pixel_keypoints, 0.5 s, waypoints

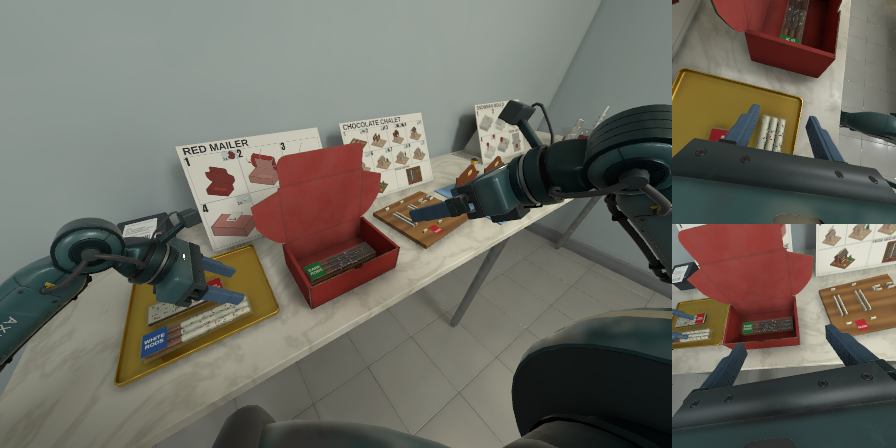R 180 -36 389, -45 14 88, 80 -37 47, 110. L -205 118 439, 53 44 72, 52 50 -69, 65. Base. Camera 1252, 0 -81 -59

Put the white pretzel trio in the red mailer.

R683435500578487500622450500 L248606416335657428334603438
